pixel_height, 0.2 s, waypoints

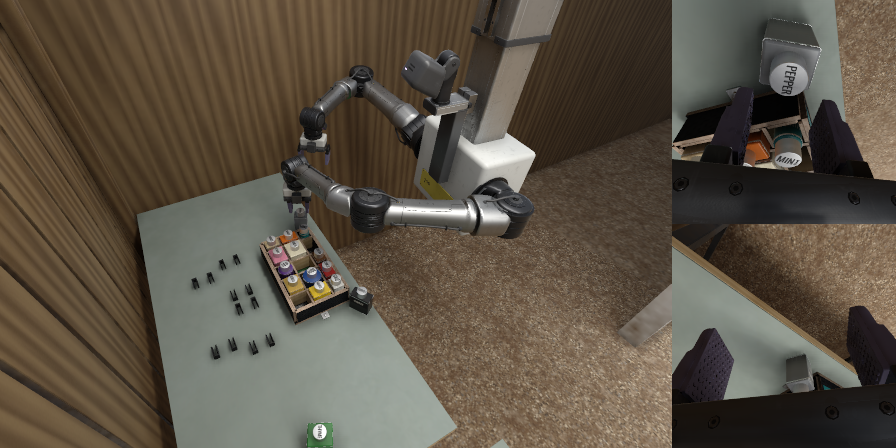R -84 788 1183, 0 100 0, 98 0 -18, 94. L -132 841 948, 0 100 0, 100 0 0, 48. Camera 961, 0 70 72, 100 0 0

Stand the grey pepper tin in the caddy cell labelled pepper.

R313158173 L299207107500499500500
